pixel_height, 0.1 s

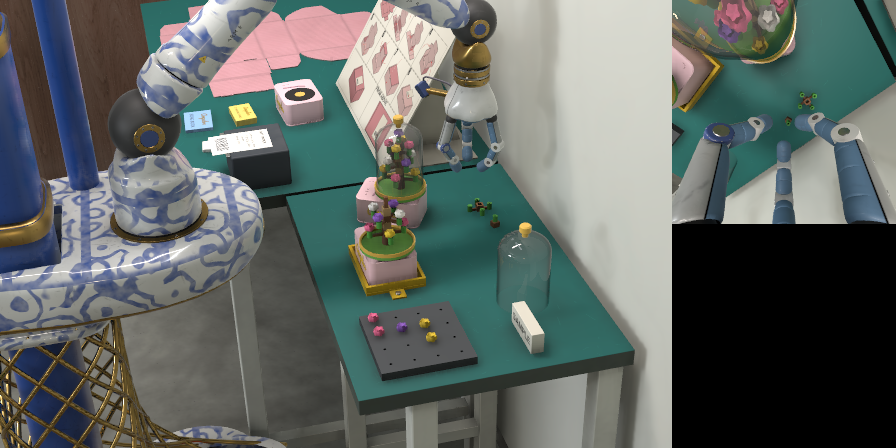R 177 928 1687, -2 100 0, 87 2 48, 31, tips 0 -24 147, 20 11 147, -20 12 147. Base. Camera 1053, -3 53 85, 100 5 0

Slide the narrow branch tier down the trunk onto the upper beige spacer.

R479169091501508499501t500500500i500500500m500500500 B500500500
